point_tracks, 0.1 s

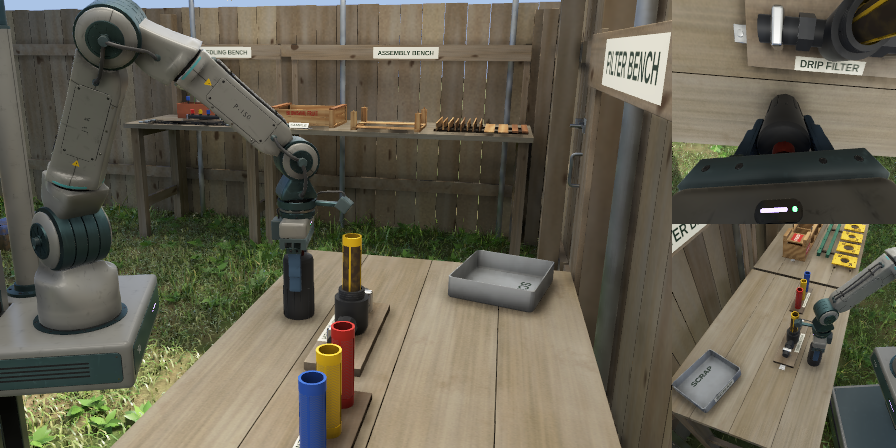R -69 100 1146, 0 96 28, -9 28 -96, 55. Camera 479, 0 -96 -27
0: (296.3, 214.3, 1.112)
1: (300.4, 269.8, 1.182)
2: (294.2, 284.7, 1.110)

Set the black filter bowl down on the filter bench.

0: (296.3, 214.2, 1.113)
1: (301.0, 268.3, 1.190)
2: (293.4, 286.3, 1.102)
